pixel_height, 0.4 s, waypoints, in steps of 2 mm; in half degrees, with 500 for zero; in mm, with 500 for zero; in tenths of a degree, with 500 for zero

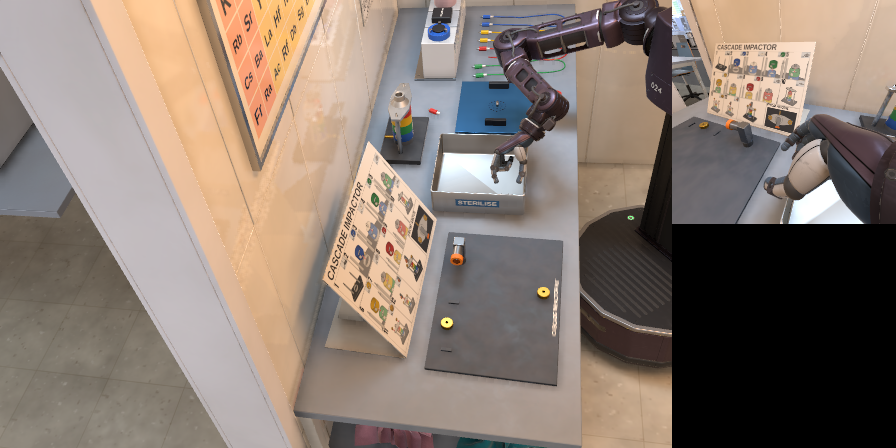R 223 1260 1253, -12 75 -65, -98 0 18, 25, tips 12 13 104, 13 66 105, 5 36 62, -8 34 56, -18 33 50. Base. Camera 2142, -11 73 67, 99 15 0

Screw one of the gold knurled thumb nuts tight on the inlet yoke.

R532232423502499500499t500500500i500500500m500500500r500500500l501500500 B500500500
